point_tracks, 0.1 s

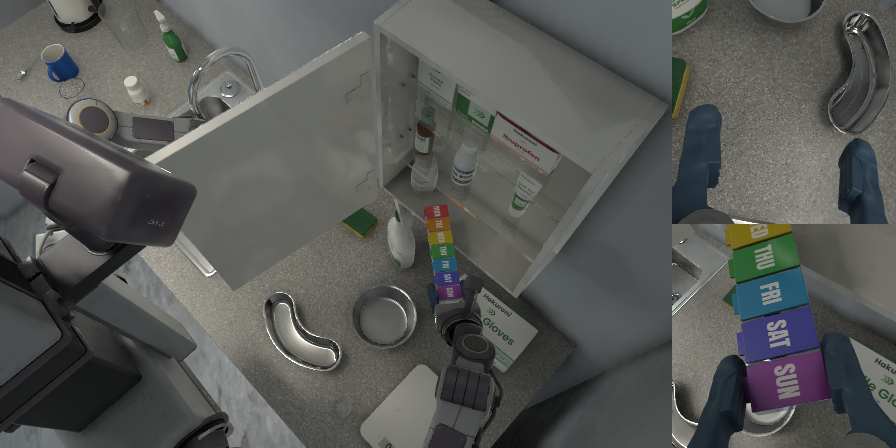R 205 121 957, -1 -49 87, 99 -11 -5, 44. L -139 -35 1202, 55 72 41, -69 68 -25, 72. Base. Camera 1303, -9 -43 -90
0: (462.3, 333.6, 0.852)
1: (429.9, 291.2, 0.958)
2: (465.1, 287.5, 0.955)
10: (241.6, 167.8, 1.153)
11: (259.9, 221.4, 1.191)
12: (288.8, 194.6, 1.214)
base: (0.000, 0.000, 0.000)

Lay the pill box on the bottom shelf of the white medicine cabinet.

0: (475.3, 315.3, 0.866)
1: (444.9, 279.2, 0.976)
2: (474.3, 276.1, 0.973)
10: (241.5, 167.7, 1.153)
11: (259.9, 221.3, 1.191)
12: (288.8, 194.5, 1.214)
